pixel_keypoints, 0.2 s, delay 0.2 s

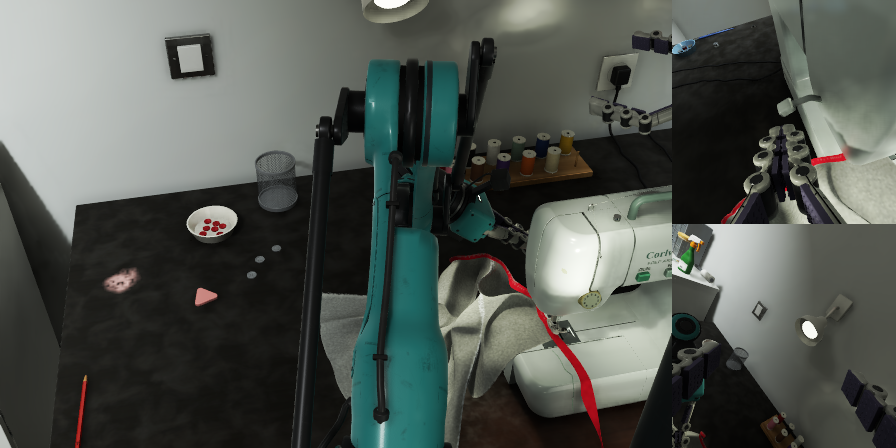R 367 -203 1014, -76 -34 55, 57 -74 34, 116. L 313 34 1211, 83 40 39, 7 62 -78, 0. Camera 1709, -2 -78 -63

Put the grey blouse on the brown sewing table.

R860304500750324500795221500 L608509482666570483657542499
